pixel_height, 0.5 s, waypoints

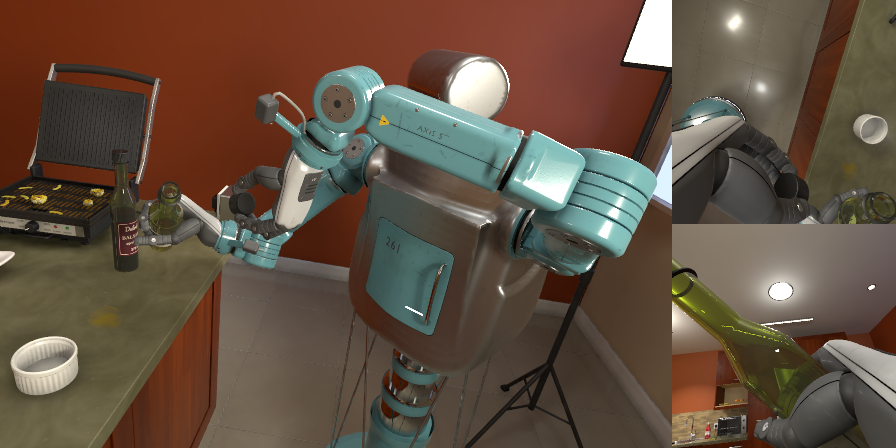R -288 343 673, -78 19 -60, -52 -74 43, 0, tips 20 26 125, 20 43 108, 4 37 103. L -98 237 579, -75 39 53, -30 -92 25, 24, tips 16 -26 124, 22 -64 126, 4 -65 125. Camera 580, 5 39 92, 99 -14 0

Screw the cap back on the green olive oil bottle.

R095248167522530489500t502523495i501486490m499490484 L186253259529505511485t503469489i498521492m501511496
